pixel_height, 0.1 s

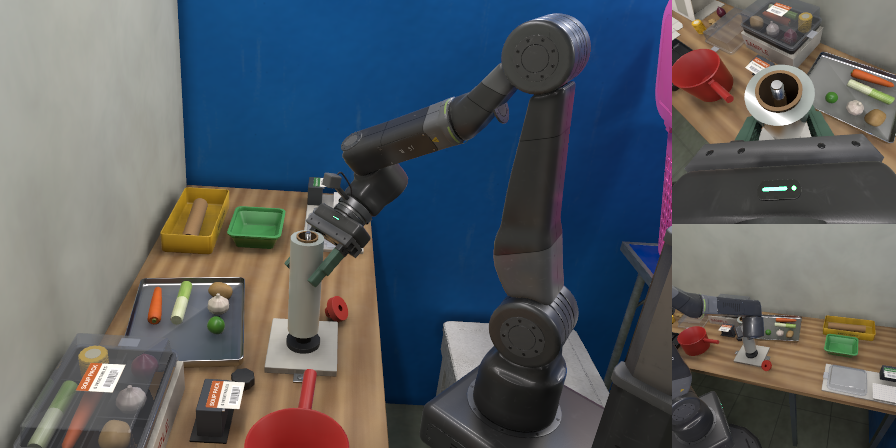R -21 586 963, -60 62 -51, -64 0 77, 58. Base. Camera 762, 3 45 89, 100 -6 0

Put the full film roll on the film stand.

R303275165500500500492 B500500500
